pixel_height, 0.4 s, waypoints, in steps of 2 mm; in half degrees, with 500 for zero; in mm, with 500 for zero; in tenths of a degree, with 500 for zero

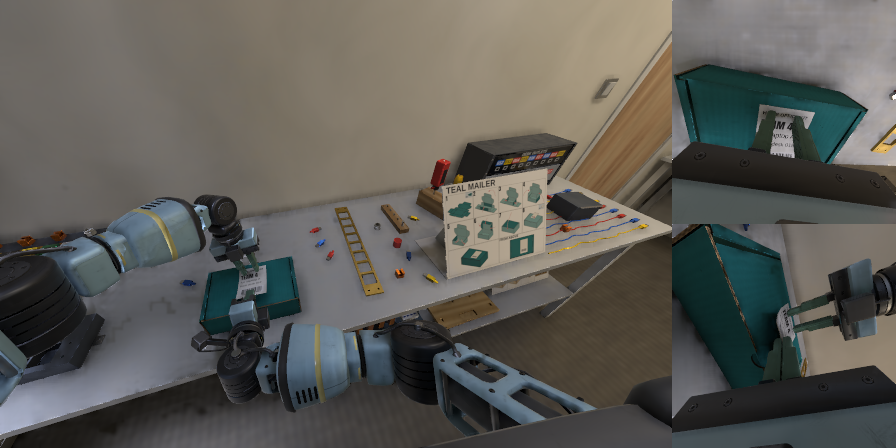R -220 511 328, -28 31 91, -8 -95 30, 0. L -250 514 419, 16 99 -4, 95 -14 27, 24. Base. Camera 1385, 0 64 77, 100 0 0

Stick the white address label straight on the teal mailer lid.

R249295438500500500512 L250270431500500500499 B500500500
